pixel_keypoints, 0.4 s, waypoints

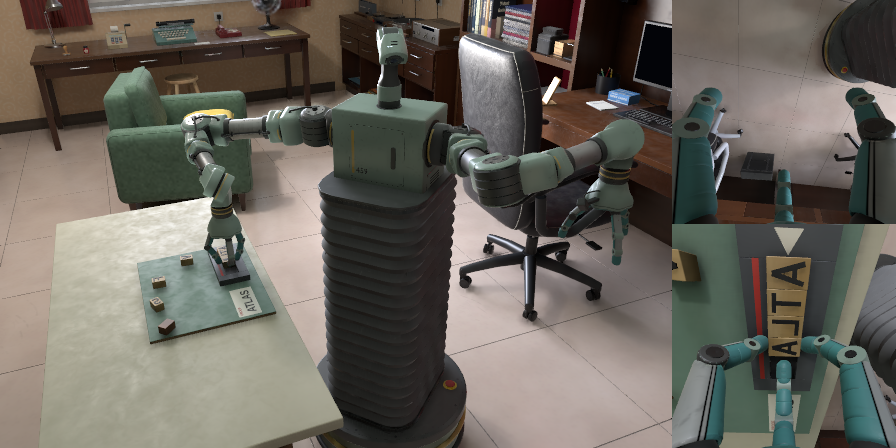R -309 104 1719, 3 88 47, 99 3 -12, 32, tips 0 -28 147, 24 16 147, -14 8 143. L 597 37 1346, 3 88 47, -88 -20 44, 142, tips 0 82 147, 71 -41 147, -71 -41 147. Base. Camera 927, -3 -88 -47

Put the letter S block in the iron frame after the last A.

R388495498381549499404551498t500496500i505501500m487507504 L771451500724511500801534500 B500500500
